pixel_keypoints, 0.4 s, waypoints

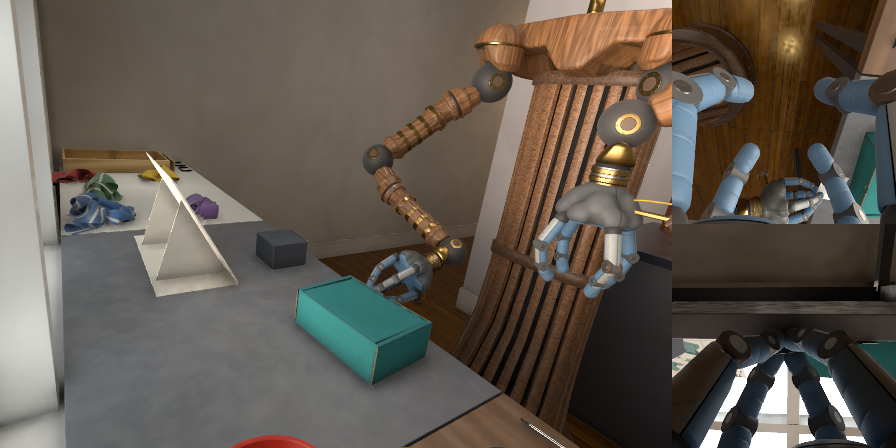R 102 179 1018, -85 35 -40, 25 -41 -88, 4, tips 0 -11 181, 12 0 181, 0 12 181, -13 0 180. L 460 99 735, -11 95 29, -9 28 -96, 83, tips 0 51 179, 51 0 179, 0 -51 179, -51 -1 179. Base. Camera 1323, 11 -95 -29

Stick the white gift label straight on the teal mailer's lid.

R571572499536601496538599503t500511493i481500489m500484490r515500491 L757486500t500499500i499500500m500500500r500500500 B500500500
